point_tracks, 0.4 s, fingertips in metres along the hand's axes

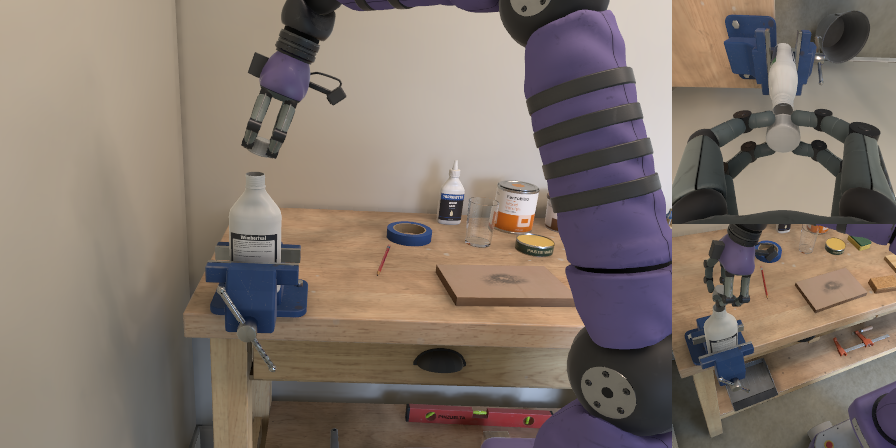R -118 -108 781, -38 88 28, 8 34 -94, 15, tips 19 -16 130, 18 15 130, -18 15 130, -18 -16 131. Camera 459, 5 -94 -33
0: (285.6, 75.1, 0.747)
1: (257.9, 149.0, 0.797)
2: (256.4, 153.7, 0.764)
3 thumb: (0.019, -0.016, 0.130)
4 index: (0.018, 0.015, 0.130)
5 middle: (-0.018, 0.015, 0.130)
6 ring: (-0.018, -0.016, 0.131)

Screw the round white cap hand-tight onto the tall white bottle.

0: (286.8, 92.8, 0.756)
1: (259.1, 165.8, 0.800)
2: (258.3, 168.9, 0.781)
3 thumb: (0.019, -0.010, 0.127)
4 index: (0.018, 0.002, 0.123)
5 middle: (-0.018, 0.003, 0.123)
6 ring: (-0.018, -0.001, 0.121)
